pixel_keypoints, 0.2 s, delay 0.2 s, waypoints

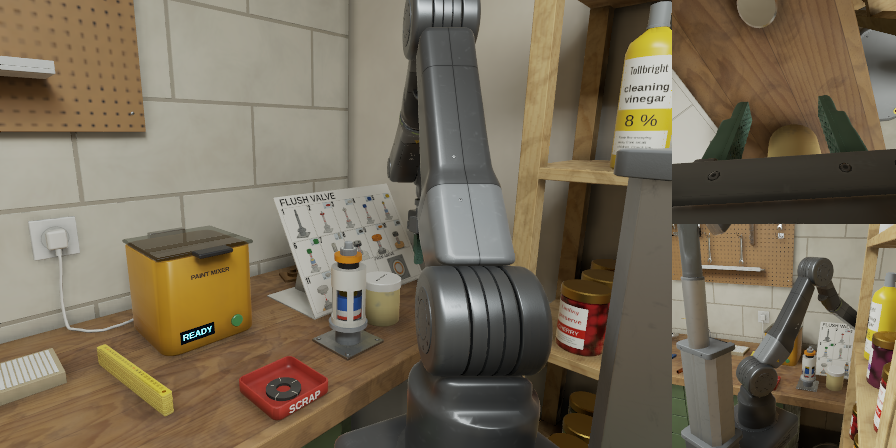R 216 92 984, 0 98 21, 41 19 -89, 59. Base. Camera 417, 0 -98 -21

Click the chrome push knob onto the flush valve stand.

R610510563596573557620586567 B500500500
